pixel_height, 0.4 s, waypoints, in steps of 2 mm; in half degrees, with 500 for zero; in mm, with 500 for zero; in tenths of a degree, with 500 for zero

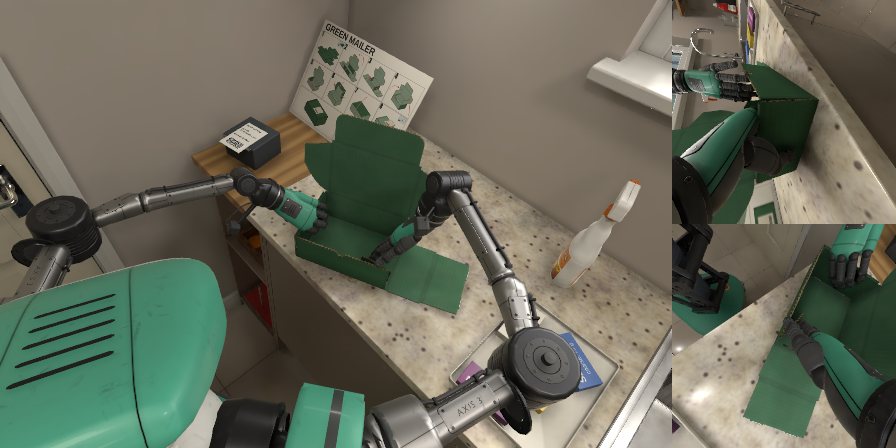R 208 717 494, 35 87 -36, -78 48 40, 30, tips 56 104 74, 27 144 96, 4 154 101, -18 145 97, -37 123 85. L -14 764 660, 37 76 54, -80 -4 60, 3, tips 17 -37 124, 25 -57 126, 4 -54 124, -12 -51 121, -27 -52 109. Base. Camera 1708, 4 76 65, 100 -5 0

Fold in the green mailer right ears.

R445261514516500508500t500500500i501500500m500500500r500500500l498499502 L313225466500501501497t502469484i495519492m501506496r500504498l500500500 B500500500
